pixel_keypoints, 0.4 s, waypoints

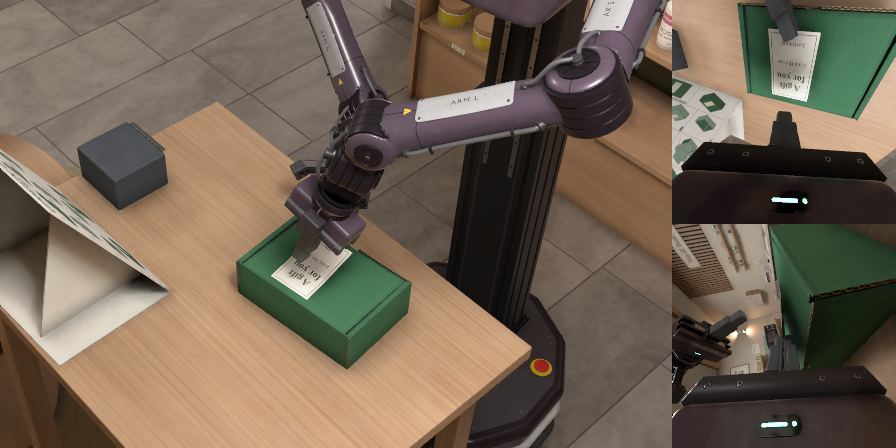R -7 25 1769, -18 80 -57, 9 59 80, 0. L -51 43 1650, -37 59 72, 71 68 -19, 0. Base. Camera 1385, 3 -70 -72

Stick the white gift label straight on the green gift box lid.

R511428500496507499498520501 L494470500470547500461534500 B500500500
